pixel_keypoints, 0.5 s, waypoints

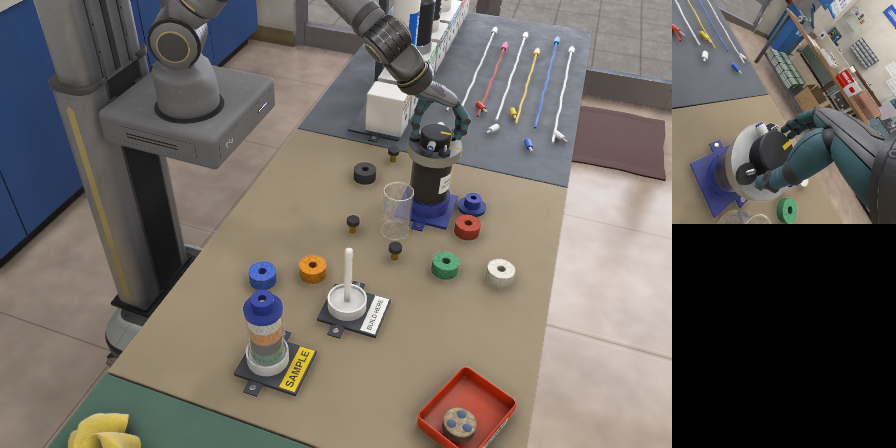R 190 -175 1176, -1 75 66, 100 0 1, 66, tips 13 0 105, 18 78 106, 3 79 106. Base. Camera 830, 1 -75 -66

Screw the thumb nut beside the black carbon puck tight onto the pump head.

R595258553571347545617336548t500500500i500500500m500500500 B500500500
